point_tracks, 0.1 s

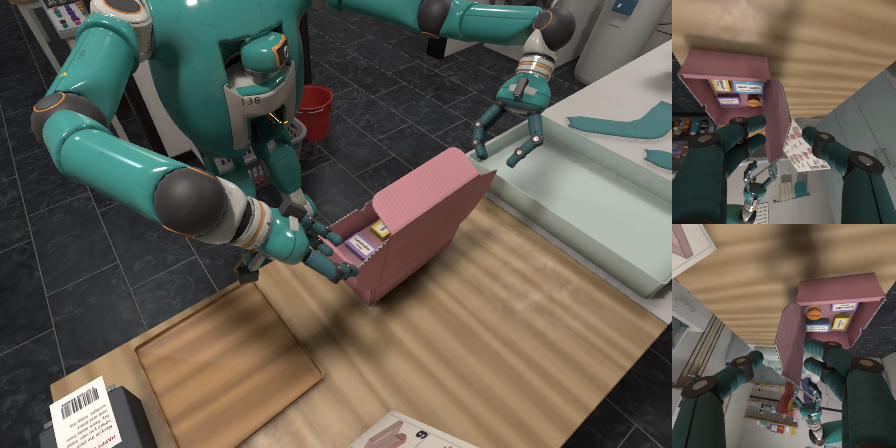R 4 48 562, 67 30 68, -47 -54 70, 44, tips 0 -32 145, 12 30 146, -12 30 147. L 305 -130 719, -34 92 16, 74 37 -55, 39, tips 0 29 145, 12 -27 147, -12 -28 146. Base. Camera 1480, -2 -66 -75
0: (274.1, 232.0, 0.481)
1: (348.3, 268.9, 0.539)
2: (327.8, 242.9, 0.584)
3: (0.000, -0.032, 0.145)
4: (0.012, 0.030, 0.146)
5: (-0.012, 0.030, 0.147)
10: (523.8, 91.6, 0.699)
11: (512.4, 158.4, 0.702)
12: (481.9, 149.8, 0.735)
13: (0.000, 0.029, 0.145)
14: (0.012, -0.027, 0.147)
15: (-0.012, -0.028, 0.146)
base: (0.000, 0.000, 0.000)

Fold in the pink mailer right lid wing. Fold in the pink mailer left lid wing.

0: (292.1, 240.3, 0.493)
1: (360.0, 272.6, 0.558)
2: (341.7, 250.1, 0.595)
3: (0.000, -0.030, 0.145)
4: (0.012, 0.028, 0.146)
5: (-0.012, 0.027, 0.147)
10: (517.3, 109.0, 0.704)
11: (505.4, 175.2, 0.709)
12: (475.4, 165.6, 0.740)
13: (0.000, 0.028, 0.145)
14: (0.012, -0.028, 0.147)
15: (-0.012, -0.027, 0.146)
